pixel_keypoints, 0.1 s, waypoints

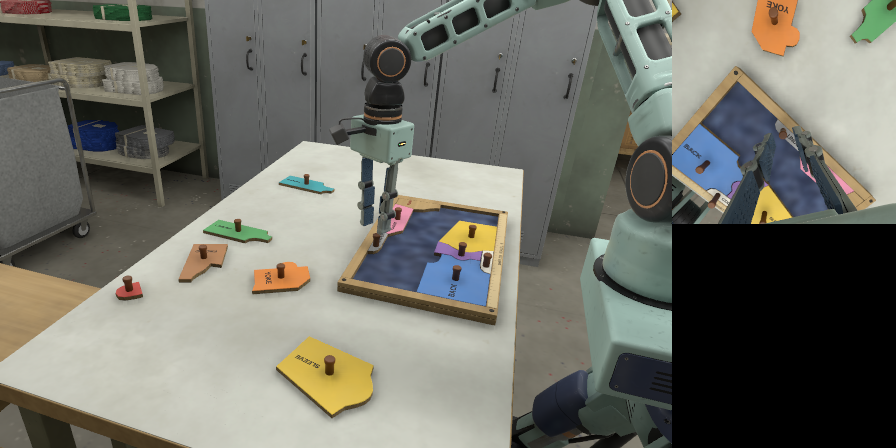R 73 -12 929, -3 90 44, -65 -35 68, 32. Base. Camera 1335, 2 -89 -45

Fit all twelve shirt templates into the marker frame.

R534392496540493496521478496 B500500500
